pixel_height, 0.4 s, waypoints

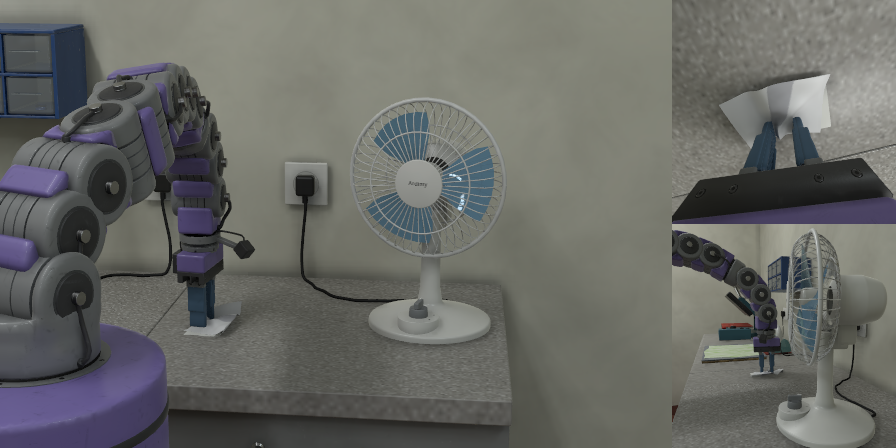R -230 624 1845, 0 100 1, -25 1 -97, 26. Base. Camera 638, 0 24 97, 100 0 0

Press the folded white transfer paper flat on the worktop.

R201320006499500501510 B500500500
